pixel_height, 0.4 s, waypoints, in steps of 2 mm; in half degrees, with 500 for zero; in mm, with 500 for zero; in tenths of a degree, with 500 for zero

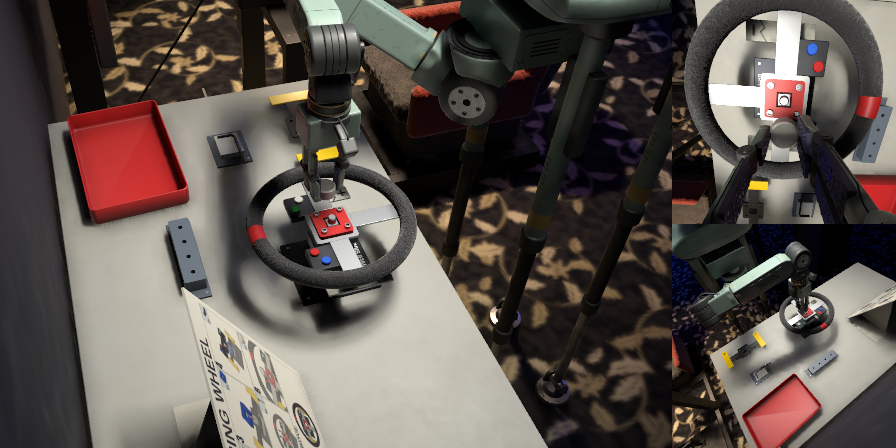R 14 818 898, -1 100 0, -92 0 -39, 32. Base. Camera 1844, 3 71 70, 100 -4 0

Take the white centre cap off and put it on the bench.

R305149513499601500468 B500500500
